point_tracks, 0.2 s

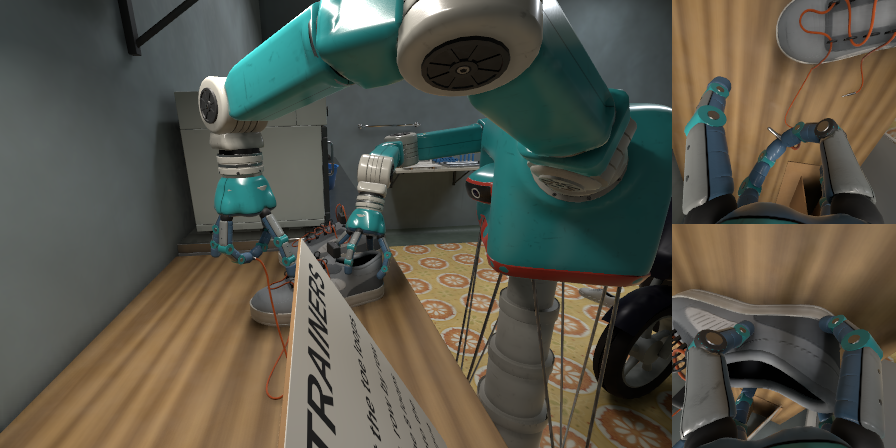R 48 95 690, -18 98 -7, 90 13 -42, 83, tips 0 -50 123, 56 0 123, 0 47 123, -56 0 123. L -125 53 480, 2 96 29, 50 -27 83, 0, tips 0 6 111, 75 0 122, 0 -7 111, -75 0 122. Base. Camera 364, -3 -95 -30
0: (367.3, 212.5, 0.698)
1: (335.5, 263.4, 0.711)
2: (380.9, 272.8, 0.668)
3: (0.000, -0.050, 0.123)
4: (0.056, 0.000, 0.123)
5: (0.000, 0.047, 0.123)
6: (-0.056, 0.000, 0.123)
10: (241.7, 178.2, 0.445)
11: (255.2, 256.9, 0.489)
12: (245.5, 261.7, 0.472)
13: (0.000, 0.006, 0.111)
14: (0.075, 0.000, 0.122)
15: (0.000, -0.007, 0.111)
16: (-0.075, 0.000, 0.122)
base: (0.000, 0.000, 0.000)

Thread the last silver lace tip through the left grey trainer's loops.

0: (367.1, 212.8, 0.699)
1: (338.7, 264.5, 0.708)
2: (377.4, 272.3, 0.671)
3: (0.001, -0.019, 0.117)
4: (0.005, 0.001, 0.109)
5: (0.010, 0.001, 0.107)
6: (-0.021, 0.001, 0.118)
10: (227.8, 205.8, 0.470)
11: (243.5, 278.6, 0.512)
12: (231.6, 283.0, 0.499)
13: (0.000, -0.002, 0.105)
14: (0.073, 0.000, 0.123)
15: (0.000, 0.006, 0.101)
16: (-0.073, 0.000, 0.122)
